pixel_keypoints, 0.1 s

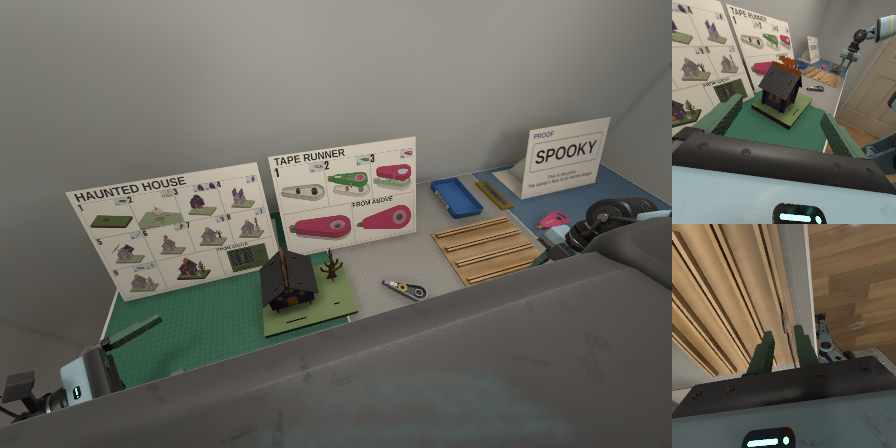R 514 124 604, -10 67 74, 27 73 -63, 28. L -302 216 423, 72 -43 55, 69 56 -46, 109. Base. Camera 623, 0 -65 -76

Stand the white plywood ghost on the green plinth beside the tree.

R742528500694560500710584500 L241766499 B500500500
